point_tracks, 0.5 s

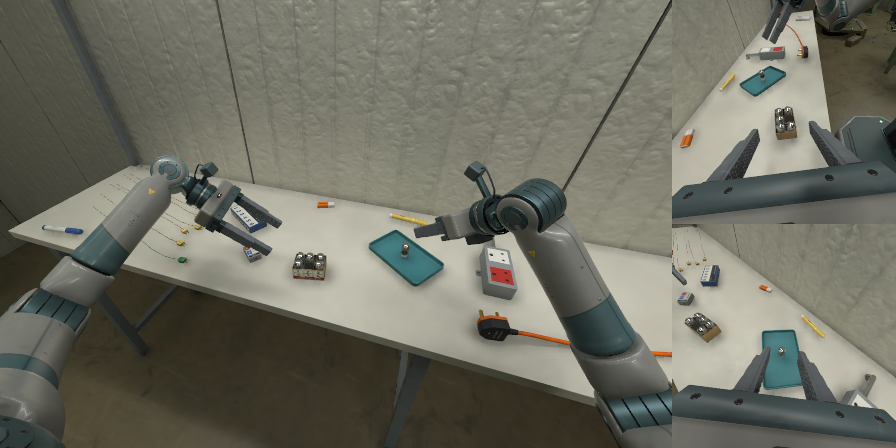R 222 12 680, -27 14 95, 92 -25 30, 50. L -162 29 718, 78 53 33, -9 62 -78, 91. Camera 594, 0 -78 -62
0: (464.5, 220.4, 0.566)
1: (416.6, 232.0, 0.670)
2: (441.1, 224.5, 0.691)
10: (226.4, 208.6, 0.679)
11: (263.9, 250.2, 0.675)
12: (275.7, 220.9, 0.762)

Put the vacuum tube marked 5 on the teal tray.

done
